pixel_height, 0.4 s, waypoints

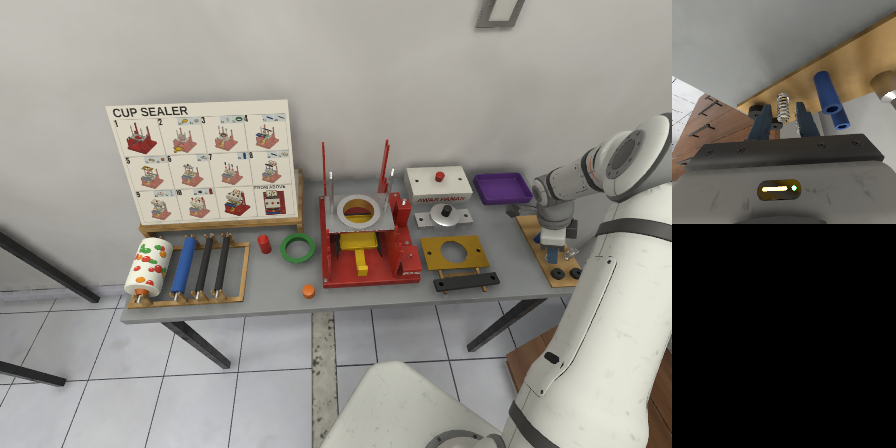R 571 696 422, 40 89 -20, 45 0 89, 34. Base. Head 36 53. Camera 736, 0 80 60, 100 0 0

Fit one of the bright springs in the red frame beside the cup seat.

R552252039500500500474 B500500500
